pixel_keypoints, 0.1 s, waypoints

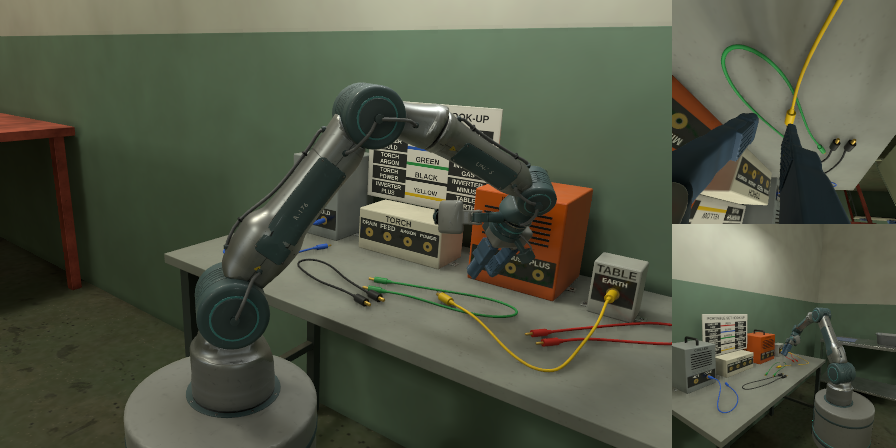R 315 105 1228, -28 68 67, -92 0 -39, 33. Base. Camera 1405, 2 -96 -29

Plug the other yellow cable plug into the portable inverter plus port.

R655521513637573511618574508 B500500500
